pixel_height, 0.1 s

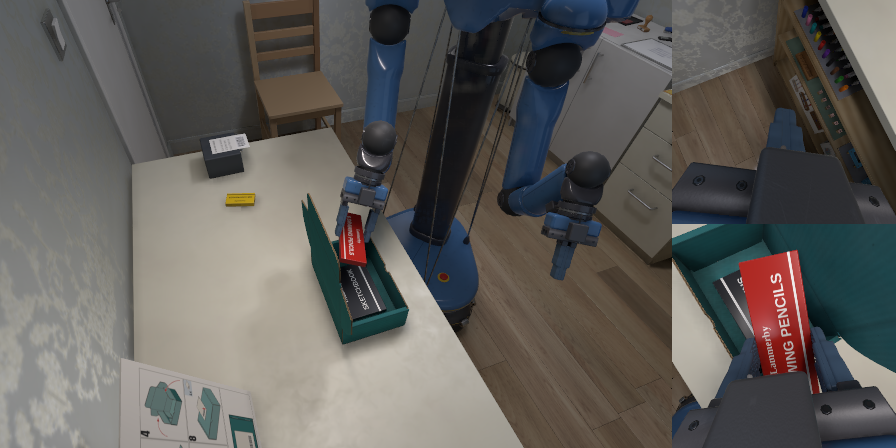R 48 697 621, -24 82 -52, -97 -26 4, 57. L 484 696 511, -16 79 -59, -97 -1 26, 0. Base. Camera 825, 1 73 68, 100 -1 0

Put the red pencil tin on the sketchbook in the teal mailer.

R356250118516476485490 L557272129500500500501 B500500500
